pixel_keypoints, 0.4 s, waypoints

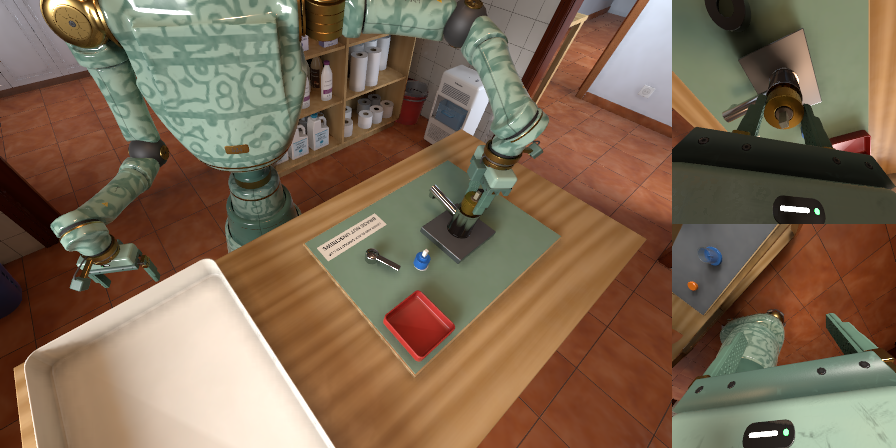R -527 142 791, -3 63 78, -99 11 -12, 110. L 329 -55 728, -3 63 78, 4 78 -63, 48. Base. Camera 1505, 3 -63 -78

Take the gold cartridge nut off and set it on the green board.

R270542500 L668377440649456452638430445 B500500500
